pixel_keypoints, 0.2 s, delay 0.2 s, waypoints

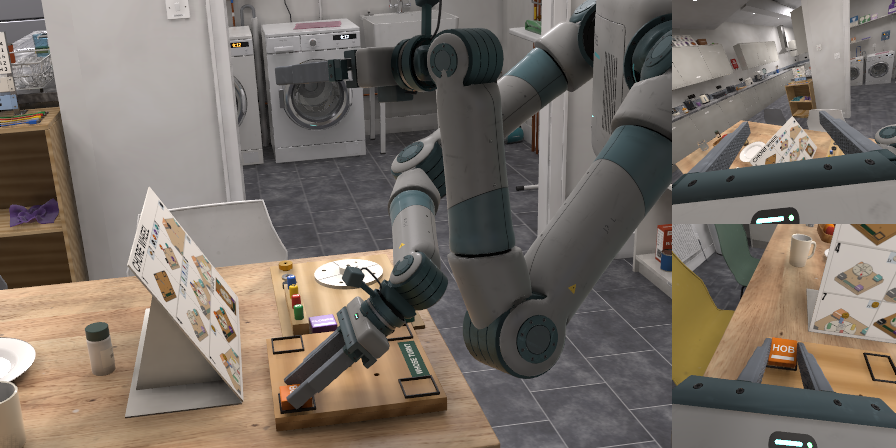R -63 259 1338, -73 67 13, -13 -32 94, 46. L -19 -212 1196, -66 -7 75, 75 -17 64, 128. Base. Camera 738, -6 -94 -33

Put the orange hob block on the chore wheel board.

R515671501461765495456726505 L545264499524270499445277499 B500500500
